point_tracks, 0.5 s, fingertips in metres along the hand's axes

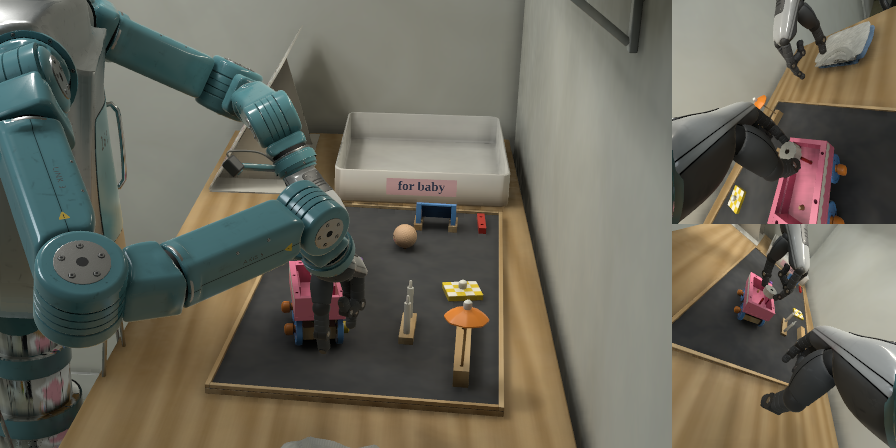R 2 137 1445, -2 93 37, 46 -32 83, 39, tips 15 9 124, 15 84 126, 6 44 74. L -23 58 1631, -1 93 37, -78 -24 58, 15, tips 15 -27 124, 15 -69 125, 6 -45 62. Base. Camera 791, 1 -93 -37
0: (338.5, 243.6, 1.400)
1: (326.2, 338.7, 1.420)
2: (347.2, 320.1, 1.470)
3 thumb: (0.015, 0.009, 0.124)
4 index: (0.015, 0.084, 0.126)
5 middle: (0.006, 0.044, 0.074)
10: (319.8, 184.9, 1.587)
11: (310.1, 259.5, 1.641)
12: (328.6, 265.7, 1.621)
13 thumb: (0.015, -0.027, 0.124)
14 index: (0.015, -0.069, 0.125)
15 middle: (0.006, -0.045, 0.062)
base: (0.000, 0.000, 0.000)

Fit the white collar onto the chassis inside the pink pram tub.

3 thumb: (0.015, 0.009, 0.125)
5 middle: (0.006, 0.044, 0.075)
10: (317.3, 198.3, 1.592)
11: (311.1, 272.6, 1.645)
12: (322.0, 276.5, 1.633)
13 thumb: (0.015, -0.036, 0.122)
14 index: (0.016, -0.060, 0.123)
